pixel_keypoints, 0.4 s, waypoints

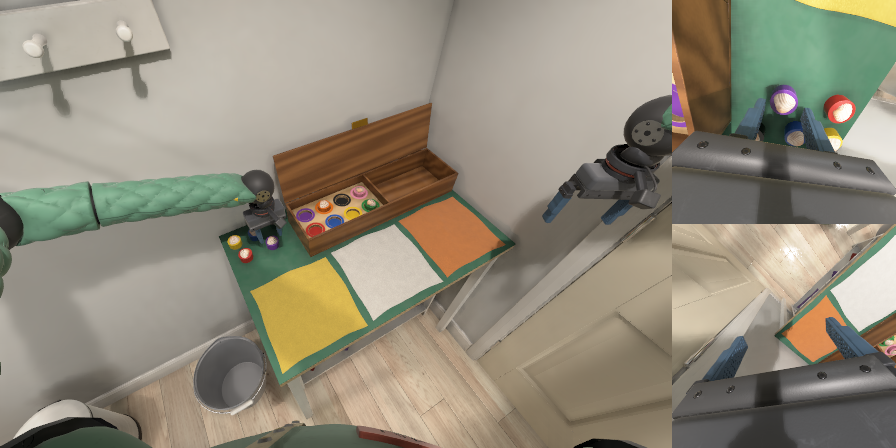R 496 -15 620, 0 64 77, -100 -3 2, 110. L -207 35 955, 0 64 77, -87 38 -32, 51. Base. Head 2 50. Camera 812, 0 -64 -77

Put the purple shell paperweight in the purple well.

R782420499 L429487523425530521445517520 B500500500
